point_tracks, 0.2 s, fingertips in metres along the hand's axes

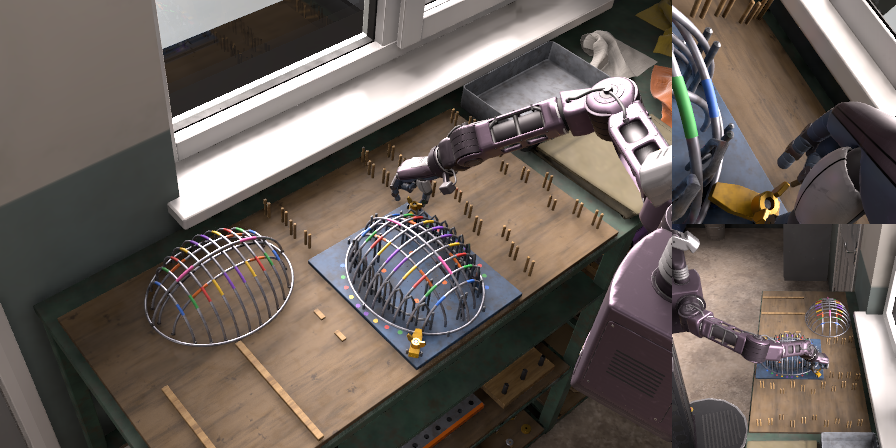R 146 -47 1714, -3 69 73, -90 -34 28, 23, tips 6 14 104, 13 63 105, 5 37 62, -8 34 56, -18 33 50. Base. Camera 1269, 3 -68 -73
0: (414.1, 154.8, 1.627)
1: (418.0, 202.9, 1.708)
2: (398.1, 195.8, 1.721)
3 thumb: (0.006, 0.014, 0.104)
4 index: (0.013, 0.063, 0.105)
5 middle: (0.005, 0.037, 0.062)
6 ring: (-0.008, 0.034, 0.056)
7 little: (-0.018, 0.033, 0.050)
base: (0.000, 0.000, 0.000)

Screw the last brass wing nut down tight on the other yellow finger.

0: (408.0, 157.1, 1.623)
1: (413.5, 205.7, 1.703)
2: (391.2, 197.6, 1.717)
3 thumb: (0.012, 0.009, 0.105)
base: (0.000, 0.000, 0.001)
